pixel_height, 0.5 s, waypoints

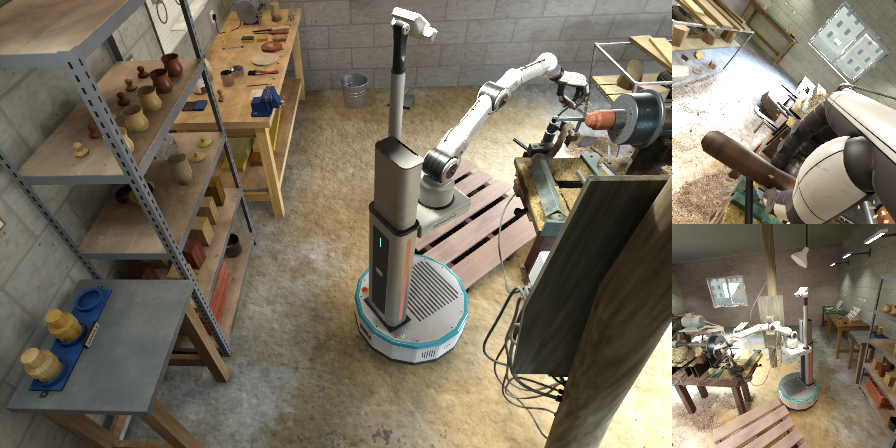R 1107 1115 1847, 29 95 -5, 95 -29 11, 26, tips 21 38 177, 30 86 178, 6 85 178, -18 81 172, -39 83 155. Base. Camera 1387, -4 72 69, 100 5 0

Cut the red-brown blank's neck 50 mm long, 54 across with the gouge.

R571101272499500500485t495528492i499486495m500489495r500499500 B500500500
